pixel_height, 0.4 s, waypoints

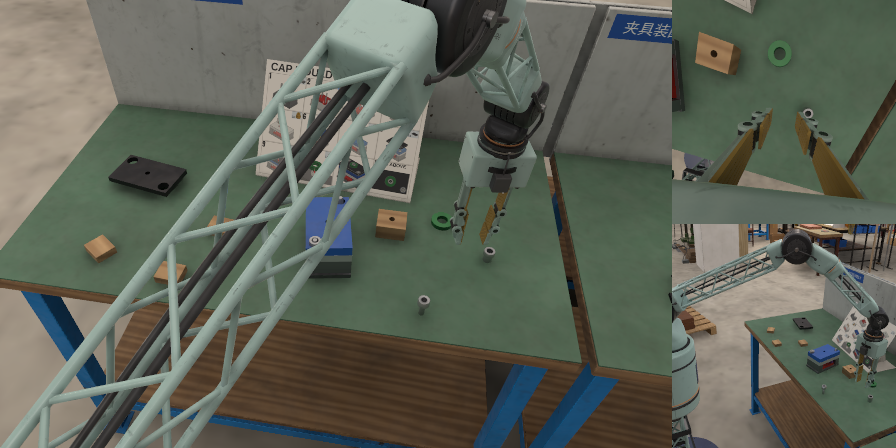R 319 843 809, -2 100 -1, 100 2 3, 47. Base. Camera 943, 2 71 70, 100 -2 0

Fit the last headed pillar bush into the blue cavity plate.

R493236078501500498500 B500500500
